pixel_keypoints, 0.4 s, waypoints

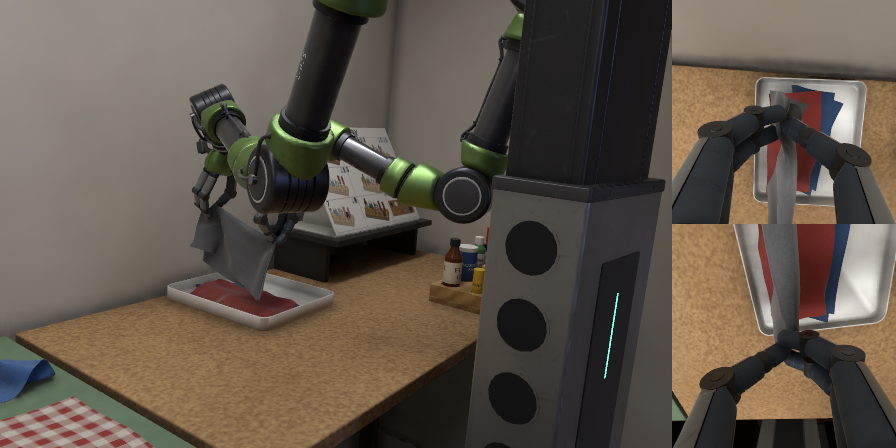R -124 27 1172, -11 98 15, 62 -5 79, 0, tips 0 -3 141, 12 3 143, -12 6 145. L -269 -32 1271, -34 88 33, 61 -6 79, 0, tips 0 7 143, 12 -7 144, -12 -11 145. Base. Camera 1226, 6 -98 -19

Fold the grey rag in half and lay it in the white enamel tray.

R442427497431518496440516500t500511494i500493497m500487494 L389398498377474498370475498t500485492i500511495m500514494 B500500500
